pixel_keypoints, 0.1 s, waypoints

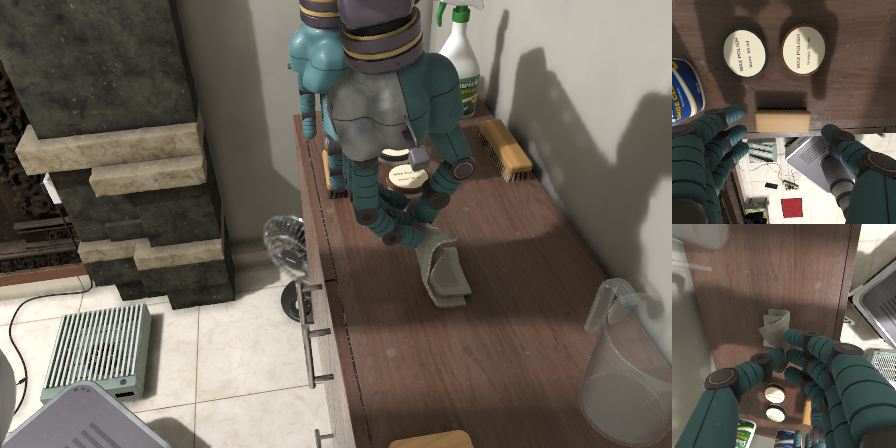R 104 -18 741, 22 69 69, -96 27 4, 3, tips 0 -15 230, 37 12 233, 0 16 235, -37 12 233. L -5 -134 975, 3 74 67, 10 67 -74, 131, tips 0 81 232, 37 -78 235, 0 -78 235, -37 -78 234. Camera 631, -4 -74 -67

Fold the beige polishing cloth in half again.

R557356485580460486567467486t500504499i500500500m500495499r500500500 L495295500502426498492351502t500501500i500500500m500500500r500500500
